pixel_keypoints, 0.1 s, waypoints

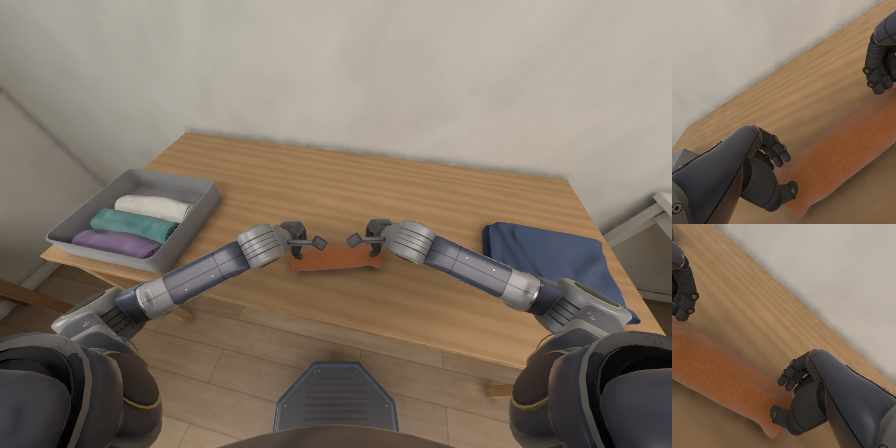R 102 66 650, -9 60 80, -6 -80 59, 29, tips 15 25 125, 21 69 126, 4 69 125, -13 69 122, -27 71 109. L -101 72 645, 9 59 80, -3 80 -59, 28, tips 15 -25 124, 21 -68 125, 4 -68 125, -13 -69 122, -28 -71 109. Base. Head 0 52. Camera 1425, 0 -62 -79

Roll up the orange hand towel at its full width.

R542493499534544495531519504t500497500i500503500m500503500r500503500l500503500 L456498499464548495467521504t500503500i500496500m500496500r500497500l500497500 B500500500 E501500
